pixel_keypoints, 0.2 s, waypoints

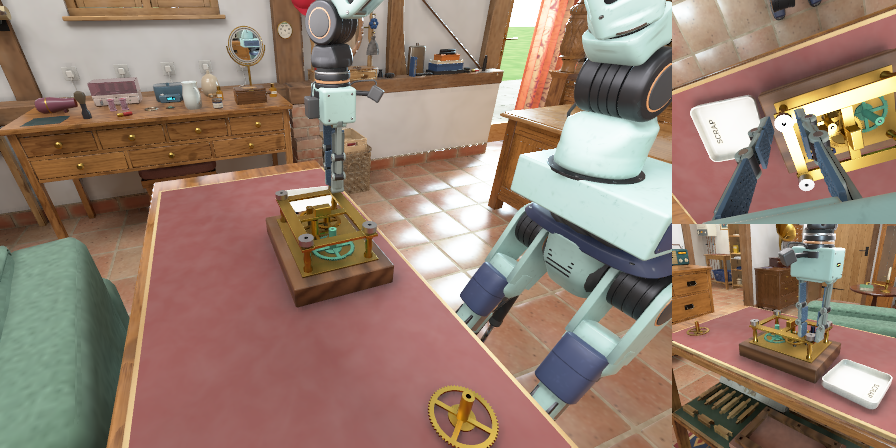R -4 -95 728, 1 86 50, 29 48 -83, 34. Base. Camera 428, -1 -86 -52

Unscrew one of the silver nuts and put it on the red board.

R496343499497426490497436510 B500500500
